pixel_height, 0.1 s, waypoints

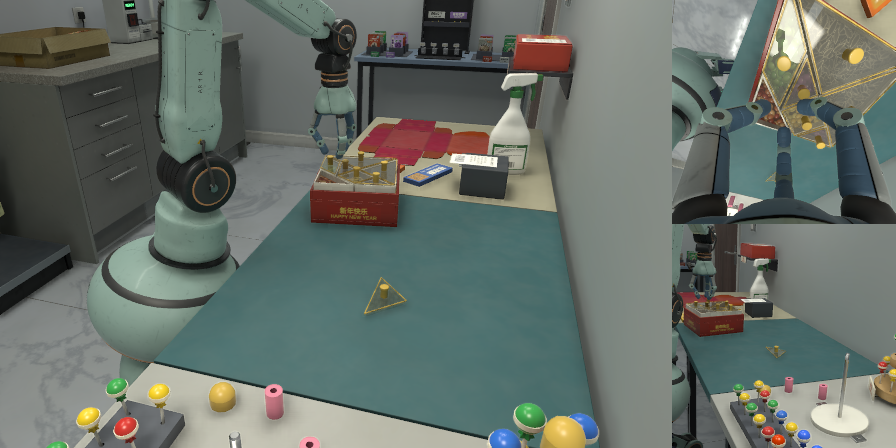R 0 379 1168, 2 100 2, 97 -1 -24, 35, tips 0 -25 146, 22 13 146, -22 13 146. Base. Camera 537, 0 44 90, 100 0 0

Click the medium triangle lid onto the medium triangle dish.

R343155161499482500499t500500499i500500500m500500500 B500500500
